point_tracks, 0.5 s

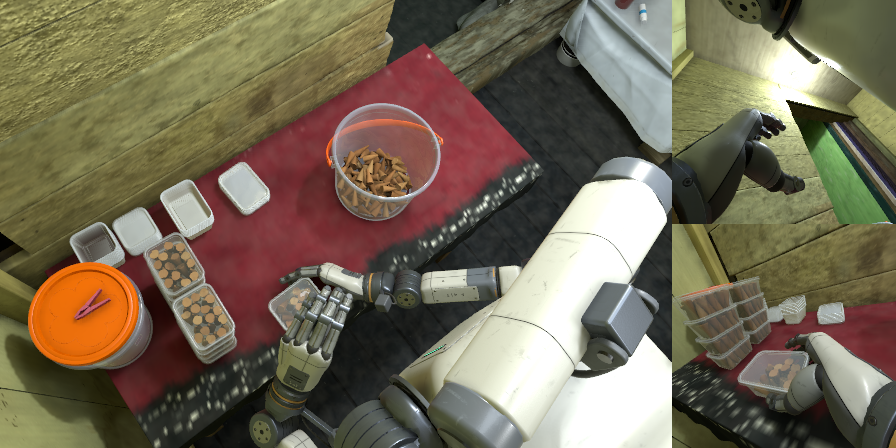R -70 164 1132, -76 59 29, -60 -80 3, 71, tips 16 10 124, 22 108 122, 3 84 127, -13 80 121, -27 83 109. L 6 127 827, 43 -84 33, -7 33 94, 81, tips 15 1 124, 21 -95 126, 4 -94 125, -12 -95 122, -27 -94 107. Camera 1149, 9 -36 -93
0: (345.1, 269.2, 1.097)
1: (314.5, 318.9, 1.130)
2: (288.3, 284.1, 1.133)
3: (0.016, 0.010, 0.124)
4: (0.022, 0.108, 0.122)
5: (0.003, 0.084, 0.127)
6: (-0.013, 0.080, 0.121)
7: (-0.027, 0.083, 0.109)
10: (303.5, 380.1, 0.788)
11: (336.5, 312.3, 0.874)
12: (341.6, 299.8, 0.780)
13: (0.015, 0.001, 0.124)
14: (0.021, -0.095, 0.126)
15: (0.004, -0.094, 0.125)
16: (-0.012, -0.095, 0.122)
17: (-0.027, -0.094, 0.107)

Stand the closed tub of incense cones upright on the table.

0: (345.1, 269.1, 1.096)
1: (318.2, 323.7, 1.130)
2: (284.6, 279.2, 1.133)
3: (0.016, -0.013, 0.123)
4: (0.021, 0.110, 0.123)
5: (0.003, 0.106, 0.126)
6: (-0.013, 0.102, 0.121)
7: (-0.028, 0.102, 0.103)
10: (303.5, 380.1, 0.788)
11: (336.5, 312.4, 0.874)
12: (341.6, 299.9, 0.780)
13: (0.015, 0.002, 0.124)
16: (-0.012, -0.096, 0.122)
17: (-0.028, -0.096, 0.107)
